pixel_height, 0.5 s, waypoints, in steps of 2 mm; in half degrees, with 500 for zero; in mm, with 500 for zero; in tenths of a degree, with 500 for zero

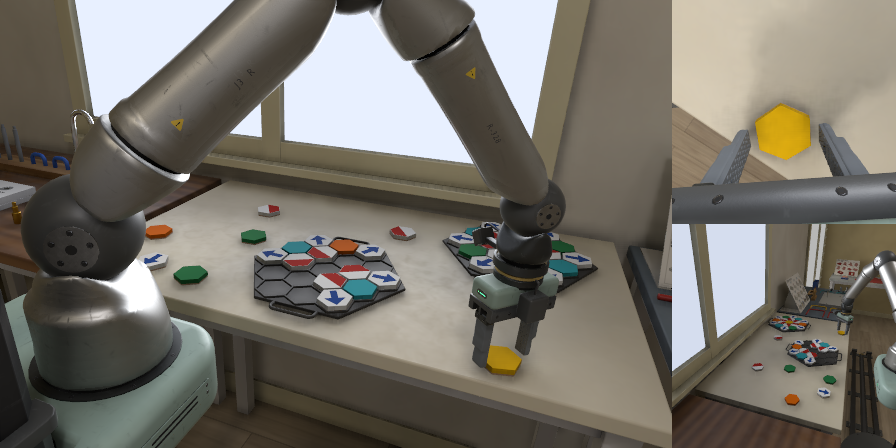R 253 432 569, 0 100 0, 92 0 39, 68. Base. Camera 1295, 1 39 92, 100 -3 0

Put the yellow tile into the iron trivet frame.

R500353429500499500477
